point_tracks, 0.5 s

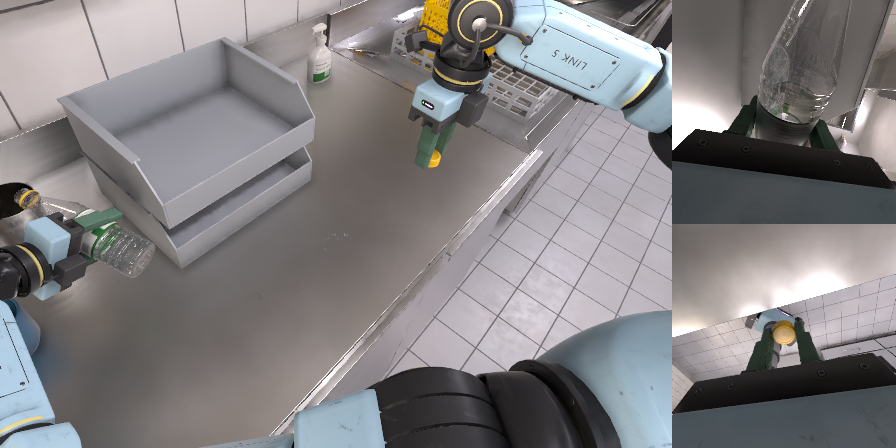R 141 -105 634, -10 65 75, 69 -50 53, 30. L -363 13 677, 35 -33 88, 44 -77 -46, 61. Camera 698, 10 -65 -75
0: (454.9, 79.1, 0.544)
1: (420.2, 159.4, 0.621)
2: (439.5, 145.5, 0.647)
10: (33.3, 262.5, 0.572)
11: (111.4, 211.6, 0.658)
12: (101.8, 250.2, 0.696)

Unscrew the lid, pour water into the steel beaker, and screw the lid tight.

0: (455.2, 79.2, 0.544)
1: (422.1, 158.2, 0.623)
2: (438.1, 146.6, 0.645)
10: (110.7, 303.6, 0.563)
11: (186.3, 249.3, 0.642)
12: (164.4, 272.1, 0.684)
